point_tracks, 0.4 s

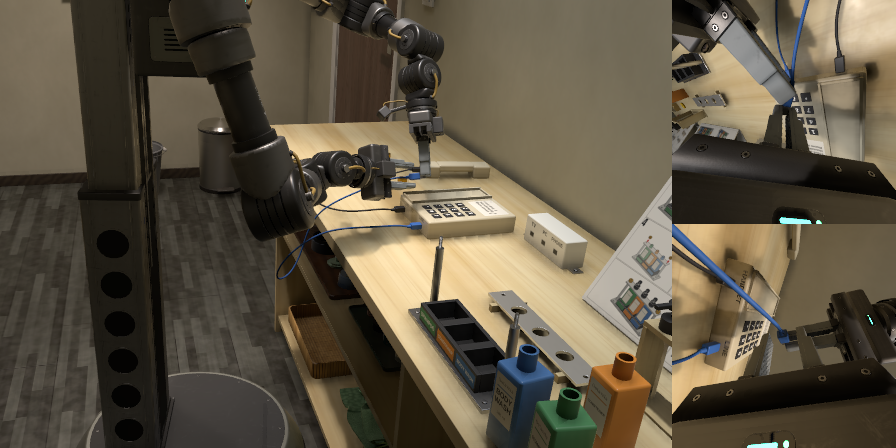R 157 -105 1517, 79 2 62, -7 -99 12, 34. L 195 -116 1520, 5 99 -11, 24 10 97, 7. Base. Camera 615, 5 -92 -40
0: (365.0, 171.0, 1.443)
1: (408.1, 186.8, 1.514)
2: (406.1, 162.5, 1.520)
10: (421.0, 116.0, 1.534)
11: (425.2, 170.8, 1.533)
12: (423.8, 168.7, 1.507)
base: (0.000, 0.000, 0.000)

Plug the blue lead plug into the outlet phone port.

0: (368.2, 171.8, 1.448)
1: (411.0, 187.6, 1.518)
2: (409.0, 163.3, 1.525)
10: (421.2, 115.8, 1.533)
11: (425.1, 170.4, 1.529)
12: (424.0, 168.8, 1.510)
